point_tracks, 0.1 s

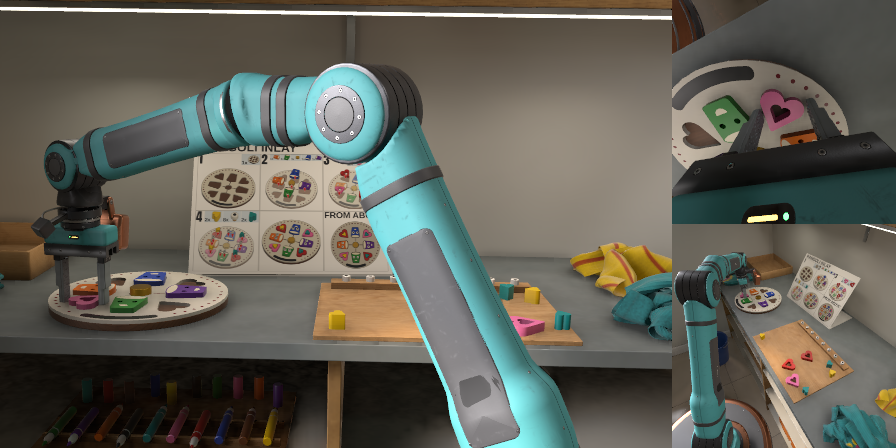R -427 122 1280, -1 98 19, -98 -5 17, 60. Camera 404, 2 -98 -19
0: (79.7, 225.2, 1.257)
1: (105.3, 296.2, 1.273)
2: (61.3, 293.2, 1.287)

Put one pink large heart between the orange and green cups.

0: (79.5, 223.9, 1.257)
1: (106.9, 294.9, 1.272)
2: (59.6, 291.8, 1.287)
